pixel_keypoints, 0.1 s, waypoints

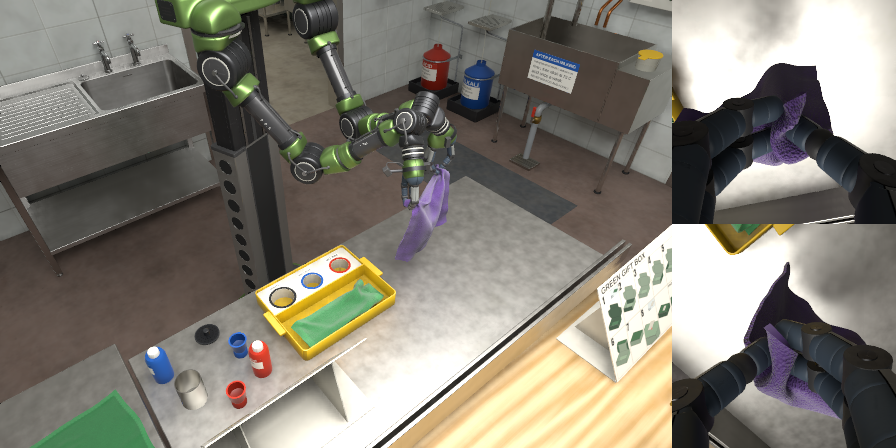R 217 -64 1398, 2 76 65, -12 -65 75, 0, tips 0 -12 146, 12 3 147, -12 5 148. L 327 -178 1525, 3 75 66, 96 -22 20, 0, tips 0 8 145, 12 -9 146, -12 -9 146. Base. Camera 1216, -3 -76 -65

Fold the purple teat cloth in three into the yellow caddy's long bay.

R576417500573470500571464500t500517493i500486493m500484492 L605368500603415500597417500t500485492i500511495m500512495 B500500500
